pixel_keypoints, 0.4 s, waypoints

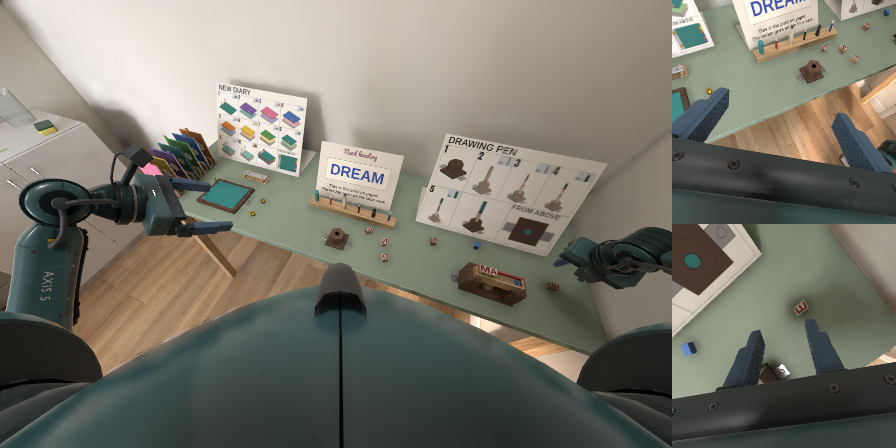R 597 116 568, 30 35 89, 67 58 -46, 44. L -258 -38 474, 58 -4 82, 58 72 -38, 110. Base. Camera 648, 0 -61 -79

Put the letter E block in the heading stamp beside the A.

R774588558718573551745588575 L306468501 B500500500
